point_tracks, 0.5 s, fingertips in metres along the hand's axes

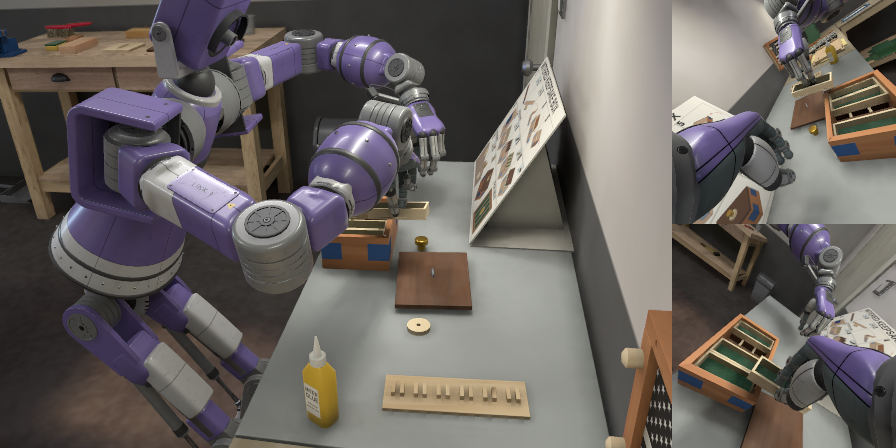R 109 -31 1167, 10 88 46, 27 -47 84, 0, tips 15 39 124, 23 53 125, 5 53 125, -10 43 56. L 188 -119 1364, 11 95 31, -29 -27 92, 14, tips 15 -32 125, 24 -61 125, 7 -61 125, -10 -40 66. Base. Camera 1507, -6 -89 -46
0: (390.8, 144.5, 1.111)
1: (393.6, 208.6, 1.158)
2: (395.7, 203.7, 1.175)
3 thumb: (0.015, 0.039, 0.124)
4 index: (0.023, 0.053, 0.125)
5 middle: (0.005, 0.053, 0.125)
6 ring: (-0.010, 0.043, 0.056)
10: (419.3, 110.9, 1.327)
11: (419.8, 165.6, 1.380)
12: (426.4, 168.6, 1.349)
13 thumb: (0.015, -0.032, 0.125)
14 index: (0.024, -0.061, 0.125)
15 middle: (0.007, -0.061, 0.125)
16 ring: (-0.010, -0.040, 0.066)
base: (0.000, 0.000, 0.000)

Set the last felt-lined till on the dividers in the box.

0: (355.5, 135.2, 1.199)
1: (359.8, 195.4, 1.246)
2: (360.9, 191.0, 1.263)
3 thumb: (0.016, 0.055, 0.118)
4 index: (0.021, 0.045, 0.122)
5 middle: (0.006, 0.046, 0.121)
10: (419.1, 111.0, 1.328)
11: (419.7, 165.7, 1.380)
12: (426.3, 168.7, 1.349)
13 thumb: (0.015, -0.033, 0.125)
